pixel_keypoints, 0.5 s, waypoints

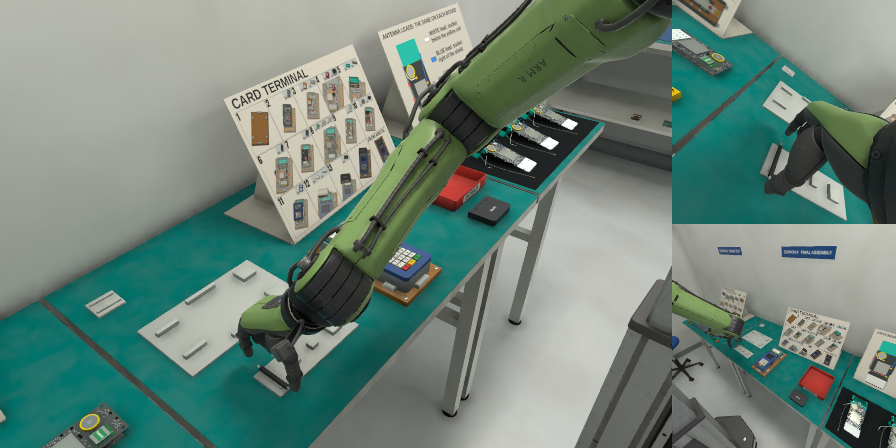R -93 199 744, 0 82 57, -77 -37 53, 53, tips 15 0 125, 15 93 126, 6 43 74, -10 40 66. Base. Camera 1443, 0 -82 -57

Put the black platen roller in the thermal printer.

R429616503455731501417690504t500501500i500500500m500500499r500500500 B500500500
